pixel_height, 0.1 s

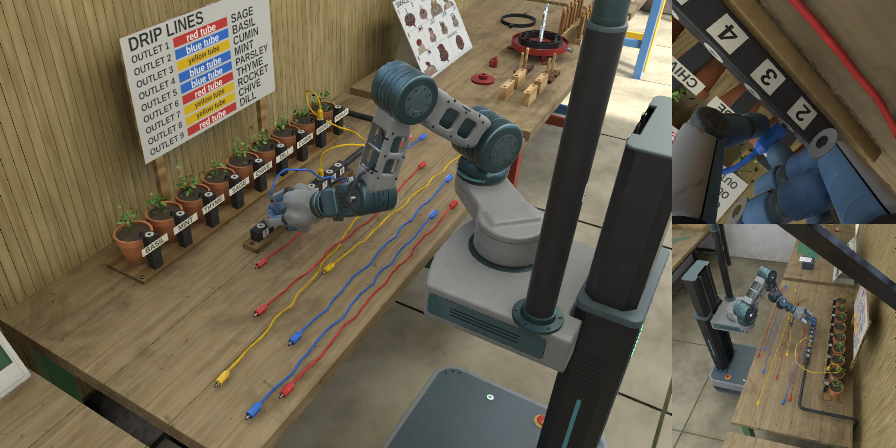R -164 850 1241, -75 47 48, -52 4 -85, 6, tips 0 -31 160, -17 0 122, 0 -6 143, 23 0 94. Base. Camera 916, -1 58 82, 100 1 0

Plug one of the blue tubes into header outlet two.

R269213067500500500495t500513498i494500490m500491491r501500505 B500500500
